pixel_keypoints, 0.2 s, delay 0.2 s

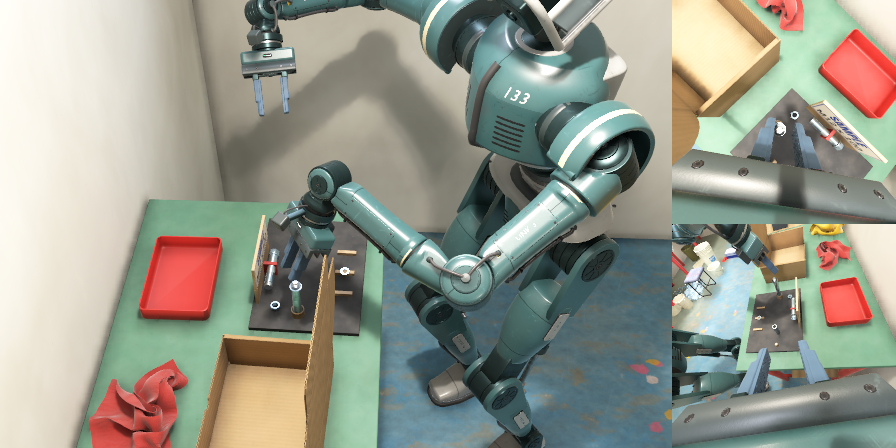R -129 -239 1828, 11 99 -3, -99 11 -2, 40. L -84 83 1660, -35 77 53, -45 -64 63, 25. Base. Camera 1413, -2 -69 -73

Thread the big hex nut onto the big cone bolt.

R431242500 L479464519444532504457552505 B500500500
